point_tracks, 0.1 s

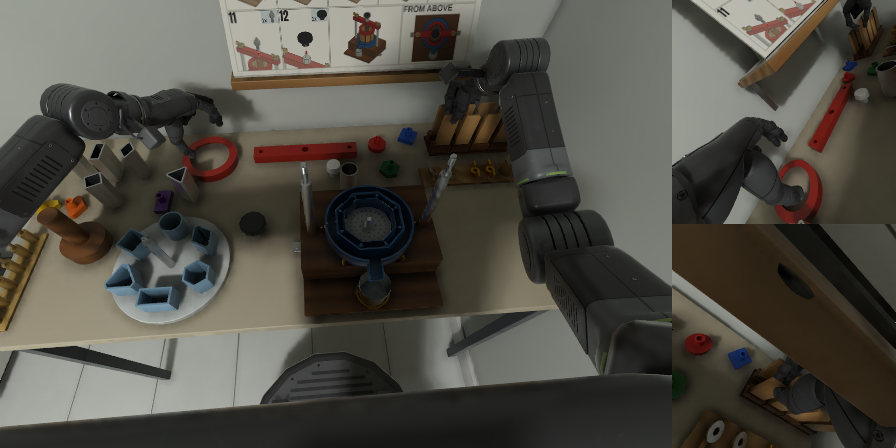R 270 -251 738, 1 51 86, -8 -86 51, 4, tips 15 37 124, 24 55 125, 6 56 125, -10 41 57, -21 40 52. L -273 -181 658, 13 31 94, -50 84 -21, 70, tips 15 -4 124, 23 -89 125, 6 -89 125, -10 -41 65, -22 -39 59. Base. Head -4 57. Camera 623, 0 -51 -86
0: (470.9, 66.0, 0.635)
1: (453.6, 118.0, 0.732)
2: (450.8, 110.9, 0.744)
3: (0.015, 0.037, 0.124)
4: (0.024, 0.055, 0.125)
5: (0.006, 0.056, 0.125)
6: (-0.010, 0.041, 0.057)
7: (-0.021, 0.040, 0.052)
10: (165.5, 94.8, 0.545)
11: (189.1, 152.2, 0.649)
12: (214.6, 117.9, 0.667)
13: (0.015, -0.004, 0.124)
14: (0.023, -0.089, 0.125)
15: (0.006, -0.089, 0.125)
16: (-0.010, -0.041, 0.065)
17: (-0.022, -0.039, 0.059)
base: (0.000, 0.000, 0.000)
head: (-0.076, 1.001)

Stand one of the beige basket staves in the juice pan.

0: (476.0, 55.0, 0.615)
1: (456.9, 109.5, 0.713)
2: (454.4, 103.6, 0.724)
3: (0.017, 0.052, 0.118)
4: (0.022, 0.047, 0.122)
5: (0.006, 0.048, 0.121)
6: (-0.010, 0.042, 0.057)
7: (-0.021, 0.041, 0.051)
10: (165.4, 94.8, 0.545)
11: (189.0, 152.2, 0.649)
12: (214.5, 117.9, 0.667)
13: (0.015, -0.005, 0.124)
